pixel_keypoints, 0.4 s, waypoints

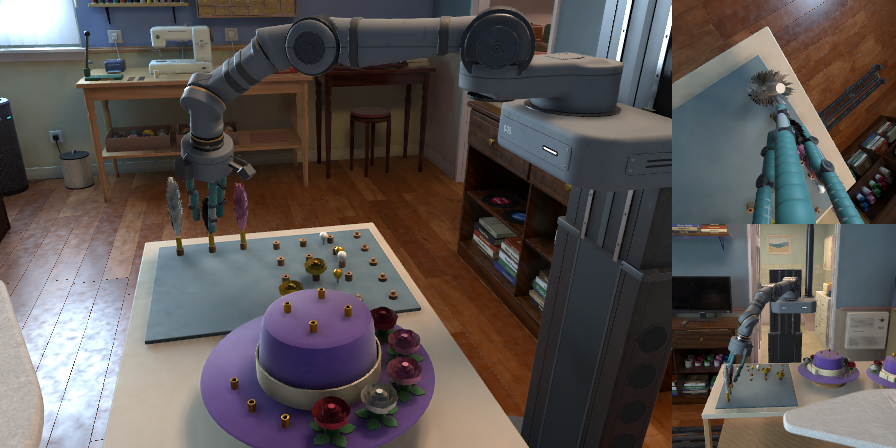R -277 -15 1219, -13 73 67, -37 -66 65, 42. Camera 1336, 0 -91 -41

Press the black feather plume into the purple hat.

R372433505377511505370483504
